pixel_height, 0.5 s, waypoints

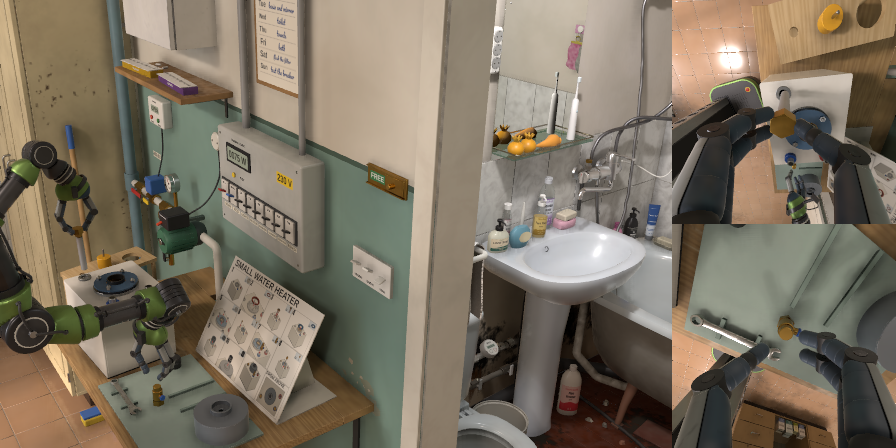R -452 1099 1583, 0 100 -1, 93 0 -36, 32, tips 0 -25 146, 12 24 146, -12 24 147. L -716 848 1908, 0 100 0, 89 0 46, 20, tips 0 18 145, 12 -19 146, -12 -19 146. Base. Camera 1207, 0 40 92, 100 -1 0

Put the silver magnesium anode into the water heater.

R153369109500500500501t500500500i500500500m500500500 L077230351500503499486t500486494i500512496m500512496 B500500500
